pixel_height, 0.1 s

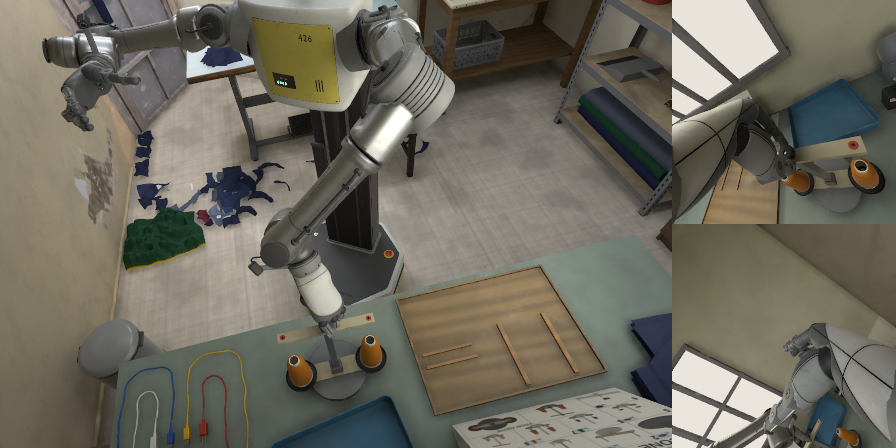R -470 405 653, 82 -8 -57, -57 5 -82, 104, tips 9 -10 133, 25 112 135, 7 113 135, -11 113 131. L -97 800 355, 1 100 0, -55 0 84, 11, tips 15 -31 134, 16 -69 135, 7 -48 68, -11 -47 60. Base. Camera 1104, -7 79 61, 100 9 0

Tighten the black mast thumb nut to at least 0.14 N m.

R106094700500500500500 L323323307500500500489t500487496i502513497m500500500r500500500 B500500500
